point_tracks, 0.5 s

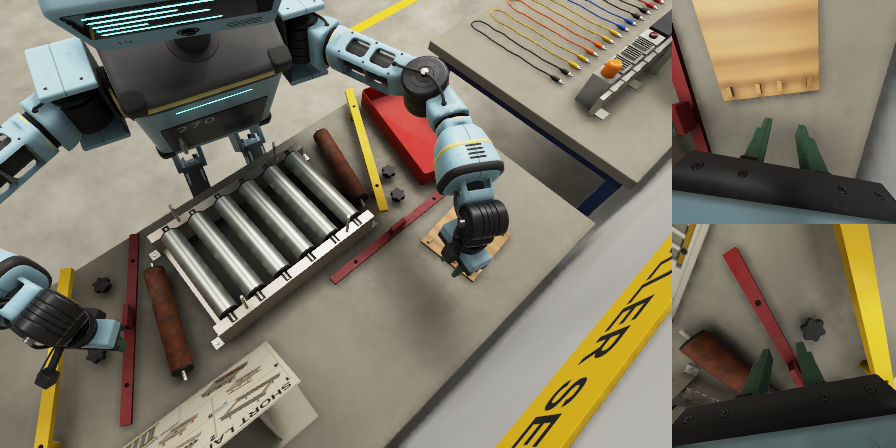R -459 248 816, -3 48 87, -100 -5 -1, 34. L 267 94 926, -2 49 87, 46 78 -42, 34. Base. Camera 1716, 3 -49 -87
0: (78.5, 330.2, 0.711)
1: (122.8, 345.5, 0.816)
2: (96.3, 344.3, 0.815)
10: (466.6, 240.2, 0.821)
11: (457.2, 273.3, 0.914)
12: (443.8, 254.1, 0.937)
base: (0.000, 0.000, 0.000)

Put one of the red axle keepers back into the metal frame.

0: (77.0, 329.8, 0.711)
1: (121.7, 345.2, 0.816)
2: (95.2, 344.1, 0.815)
10: (465.6, 239.5, 0.819)
11: (456.5, 272.8, 0.913)
12: (443.0, 253.6, 0.936)
base: (-0.054, -0.069, 0.148)
